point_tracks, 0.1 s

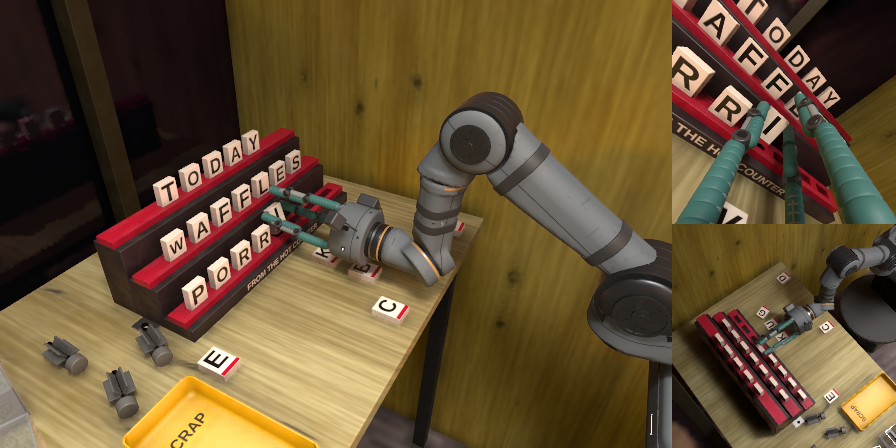R -109 -35 911, -87 -31 39, 4 -83 -56, 43. Base. Camera 571, 0 -83 -55
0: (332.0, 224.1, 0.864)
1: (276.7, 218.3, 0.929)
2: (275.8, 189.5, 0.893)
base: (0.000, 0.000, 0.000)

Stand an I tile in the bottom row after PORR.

0: (332.7, 227.2, 0.868)
1: (277.6, 221.0, 0.932)
2: (276.8, 193.1, 0.898)
